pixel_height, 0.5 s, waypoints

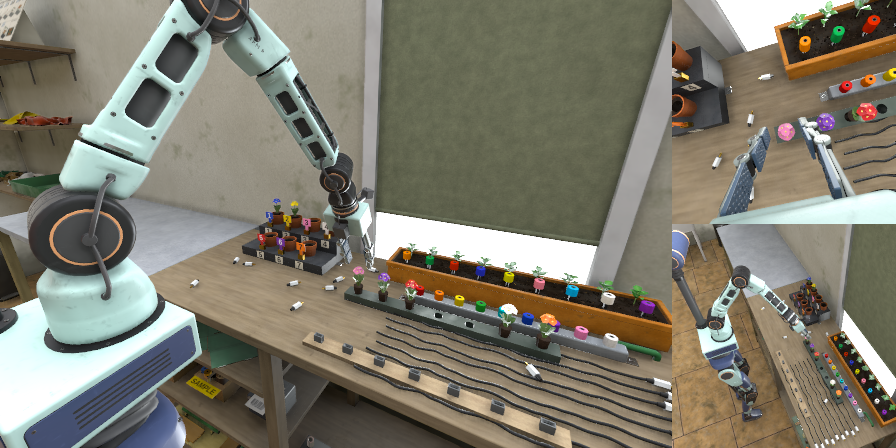R 58 384 772, 20 90 38, 87 1 -49, 52. Base. Camera 516, 0 35 94, 100 1 0

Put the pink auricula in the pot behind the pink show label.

R357273085 B500500500
